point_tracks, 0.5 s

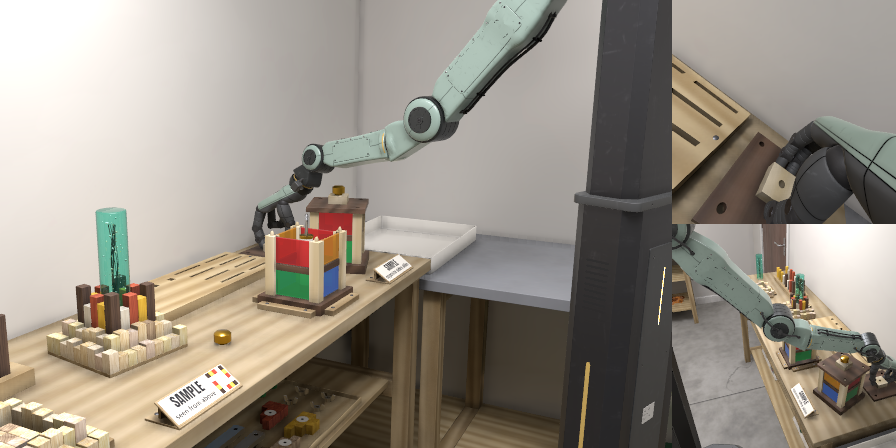R -163 50 1893, -1 98 22, -89 -11 43, 44, tips 19 22 149, 31 84 150, 8 85 150, -14 49 80. Base. Camera 467, 1 -98 -21
0: (272.9, 197.1, 1.867)
1: (283.7, 243.2, 1.880)
2: (263.0, 240.3, 1.907)
3: (0.019, 0.022, 0.149)
4: (0.031, 0.084, 0.150)
5: (0.008, 0.085, 0.150)
6: (-0.014, 0.049, 0.080)
base: (0.000, 0.000, 0.000)

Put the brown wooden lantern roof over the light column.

0: (272.5, 189.7, 1.860)
1: (280.2, 235.6, 1.876)
2: (265.5, 233.7, 1.896)
3: (0.021, 0.049, 0.142)
4: (0.030, 0.071, 0.147)
5: (0.007, 0.071, 0.146)
6: (-0.014, 0.049, 0.074)
